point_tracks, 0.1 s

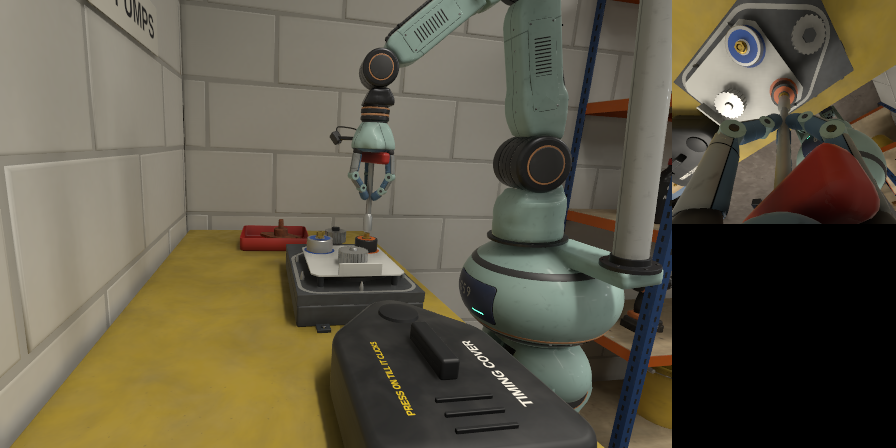R 72 -65 815, -5 98 21, 85 -7 53, 6, tips 0 -11 145, 9 5 145, -10 5 146. Base. Camera 1161, 5 -98 -21
0: (372.5, 135.9, 0.790)
1: (363.6, 192.9, 0.808)
2: (373.2, 192.6, 0.821)
3: (0.000, -0.011, 0.145)
4: (0.009, 0.005, 0.145)
5: (-0.010, 0.005, 0.146)
base: (0.000, 0.000, 0.000)

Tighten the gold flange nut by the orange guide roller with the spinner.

0: (372.6, 135.3, 0.790)
1: (365.9, 192.7, 0.804)
2: (371.1, 191.8, 0.825)
3: (-0.002, 0.005, 0.136)
4: (-0.011, -0.006, 0.131)
5: (0.011, -0.008, 0.131)
